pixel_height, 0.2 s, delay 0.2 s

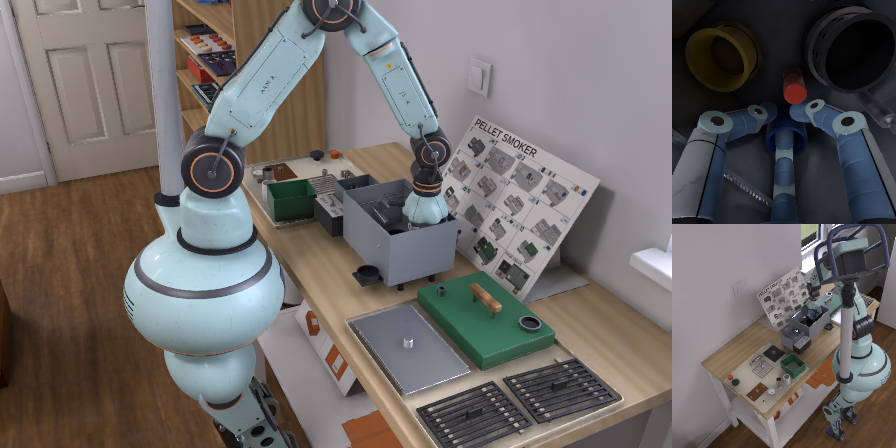R 186 718 1128, 0 100 0, 62 0 78, 15, tips 0 -16 147, 14 7 146, -13 8 146. Base. Camera 786, 0 50 87, 100 1 0

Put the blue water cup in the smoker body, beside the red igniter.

R423214159500500500501t500500500i500500500m499500500 B500500500
